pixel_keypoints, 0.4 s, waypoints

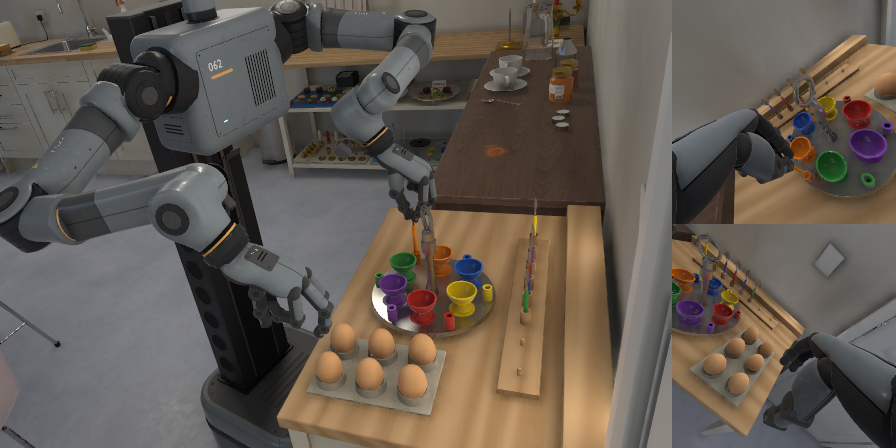R -61 137 763, 14 85 50, 95 2 -30, 67, tips 16 5 123, 27 88 124, 6 89 125, -13 40 66. L 147 -21 1037, 11 87 48, -93 -8 36, 0, tips 17 -40 123, 24 -54 125, 6 -55 124, -13 -42 57. Base. Camera 655, -14 -85 -50

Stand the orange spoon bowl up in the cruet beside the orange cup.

R440538500429639499484645501t500500500i500500500m500500500r500500499 L573405506568490506582491504t501489495i499506498m500506497r500501501 B500500500
